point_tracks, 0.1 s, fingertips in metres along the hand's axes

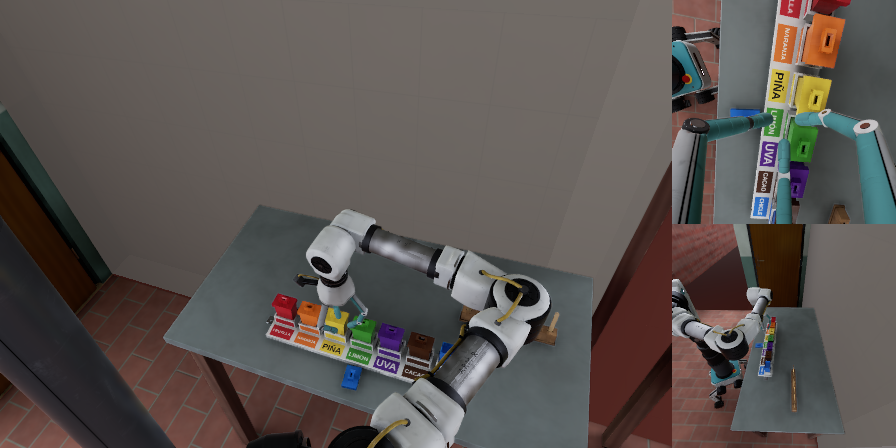R 12 243 1170, 8 65 76, 67 -60 44, 30, tips 0 -21 199, 18 11 199, -18 11 199. Base. Camera 1131, -8 -71 -70
0: (336.1, 296.4, 1.079)
1: (333.2, 329.4, 1.159)
2: (346.8, 315.3, 1.181)
3 thumb: (0.000, -0.021, 0.199)
4 index: (0.018, 0.011, 0.199)
5 middle: (-0.018, 0.011, 0.199)
base: (0.000, 0.000, 0.000)

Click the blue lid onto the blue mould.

0: (343.8, 324.8, 1.066)
1: (341.1, 359.3, 1.139)
2: (351.7, 342.2, 1.168)
3 thumb: (0.000, -0.022, 0.200)
4 index: (0.019, 0.011, 0.200)
